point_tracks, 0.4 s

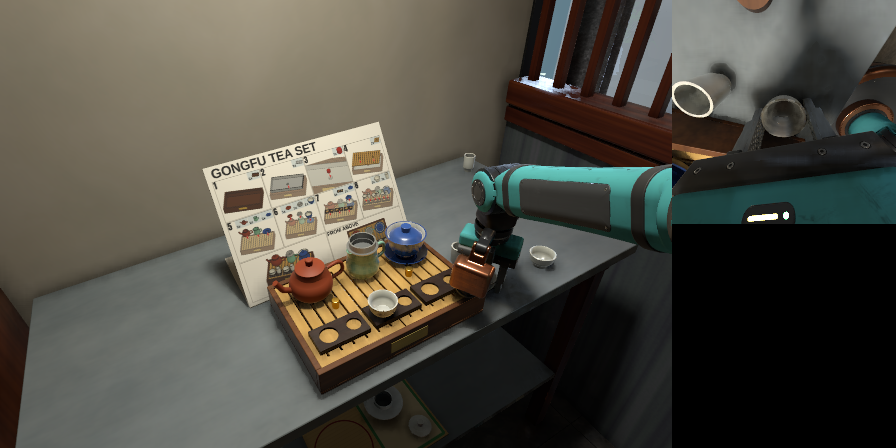R 307 120 860, 5 82 57, 85 26 -46, 53. Camera 1425, -6 -82 -57
0: (490.8, 234.4, 0.792)
1: (464.3, 274.8, 0.877)
2: (499.4, 286.2, 0.843)

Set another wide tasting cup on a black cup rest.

0: (491.6, 229.9, 0.785)
1: (466.3, 271.5, 0.869)
2: (498.6, 281.8, 0.839)
